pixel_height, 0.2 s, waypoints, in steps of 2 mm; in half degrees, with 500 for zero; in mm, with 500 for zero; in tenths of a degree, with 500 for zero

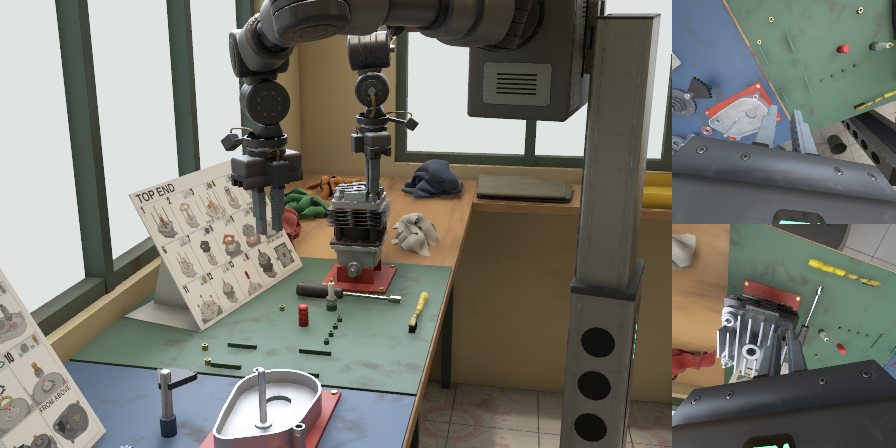R 74 396 1652, 0 100 0, 26 0 -96, 10. L -117 368 1261, 0 100 0, 80 0 60, 20. Base. Camera 1435, 0 28 96, 100 1 0

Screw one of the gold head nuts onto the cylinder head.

R372185519500499500503 L268224533500500500500 B500500500
